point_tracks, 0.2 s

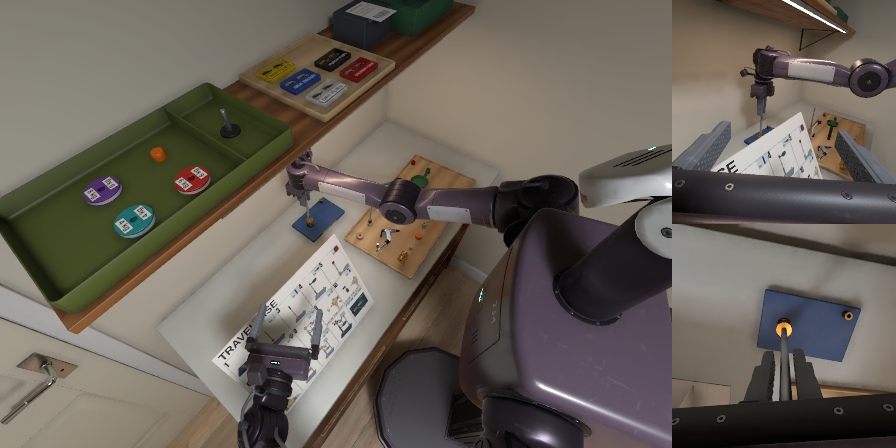R -105 -82 1078, 5 58 82, 41 -76 51, 19. L -94 186 662, 13 -76 63, 99 6 -13, 110. Base. Camera 988, -5 -58 -81
0: (298.9, 174.1, 0.981)
1: (301.3, 203.1, 1.069)
2: (306.6, 194.9, 1.088)
10: (275.3, 373.5, 0.586)
11: (320.3, 315.3, 0.654)
12: (259.7, 309.3, 0.671)
base: (0.000, 0.000, 0.000)

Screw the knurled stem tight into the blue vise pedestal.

0: (299.2, 174.3, 0.981)
1: (304.1, 203.5, 1.068)
2: (304.4, 194.6, 1.091)
10: (275.2, 373.2, 0.587)
11: (320.2, 315.1, 0.654)
12: (259.6, 309.1, 0.671)
